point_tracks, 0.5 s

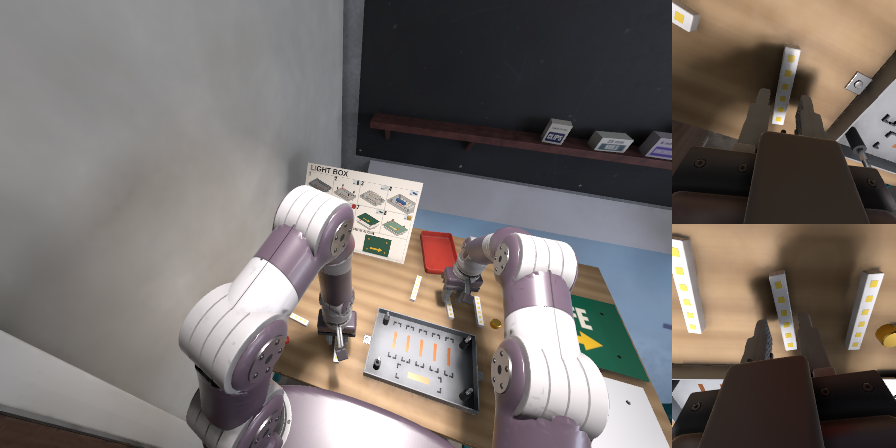R 362 229 833, 0 72 69, 99 7 -7, 30. L 4 319 739, 1 72 70, 100 5 -6, 30. Base. Camera 793, 0 -72 -70
0: (463.1, 273.5, 0.750)
1: (442.1, 295.3, 0.835)
2: (458.6, 296.7, 0.831)
10: (336.1, 317.5, 0.655)
11: (345.3, 338.3, 0.738)
12: (327.3, 337.0, 0.741)
base: (0.000, 0.000, 0.000)

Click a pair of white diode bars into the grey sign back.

0: (461.6, 277.7, 0.762)
1: (441.0, 298.7, 0.847)
2: (457.2, 300.3, 0.843)
10: (336.2, 320.9, 0.669)
11: (345.2, 340.8, 0.752)
12: (327.6, 339.6, 0.755)
